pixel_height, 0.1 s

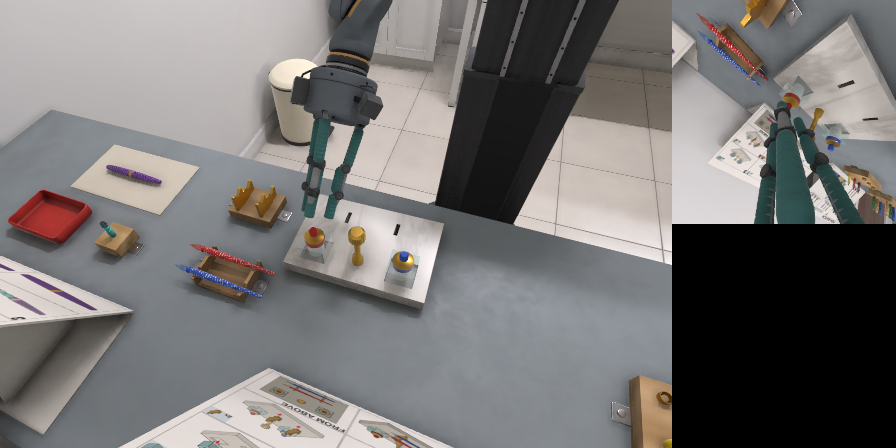R -60 459 379, -27 71 -65, 27 70 66, 30. Camera 571, -5 80 60, 100 6 0

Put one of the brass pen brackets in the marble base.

R316204115500500500500
